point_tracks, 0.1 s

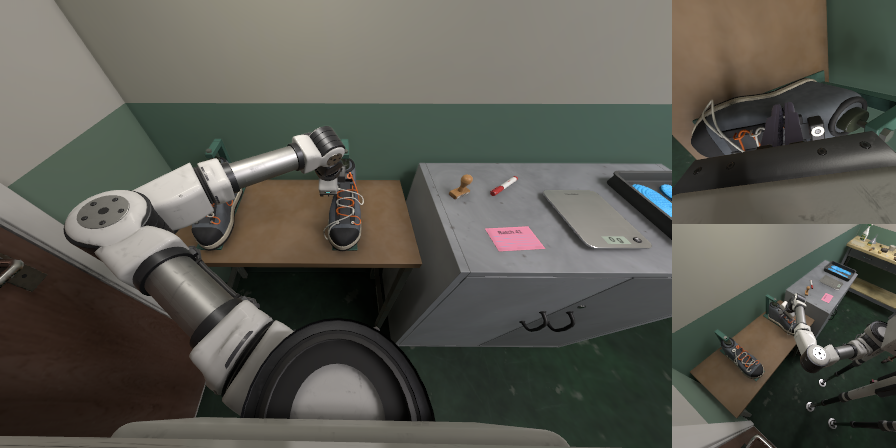R -19 -110 694, 1 24 97, 1 -97 24, 5. Base. Camera 601, 0 -63 -77
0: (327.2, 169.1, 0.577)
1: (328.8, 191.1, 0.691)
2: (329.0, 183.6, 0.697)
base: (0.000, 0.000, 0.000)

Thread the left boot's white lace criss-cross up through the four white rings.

0: (314.4, 166.5, 0.574)
1: (317.7, 189.2, 0.687)
2: (318.6, 183.3, 0.692)
